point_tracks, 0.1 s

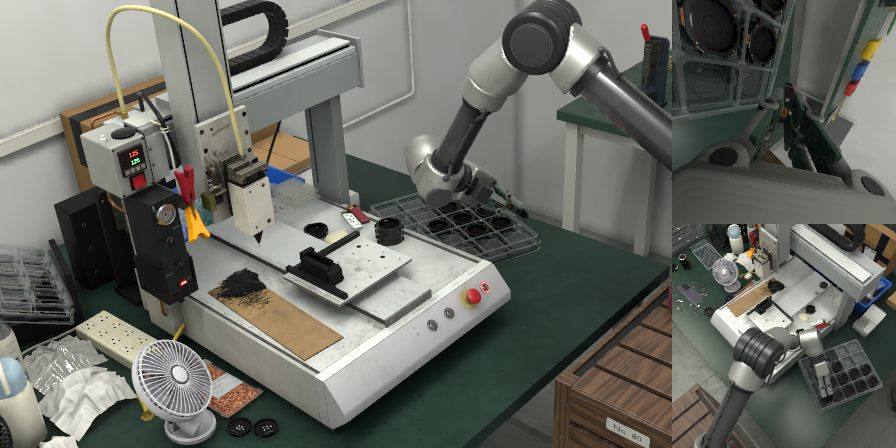R 367 -42 1893, 76 35 55, 52 -83 -19, 12. Camera 1043, -9 -87 -49
0: (468.2, 182.4, 1.828)
1: (501.9, 209.7, 1.896)
2: (510.3, 197.1, 1.890)

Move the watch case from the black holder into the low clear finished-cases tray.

0: (468.0, 184.9, 1.830)
1: (503.2, 209.8, 1.898)
2: (508.6, 201.7, 1.894)
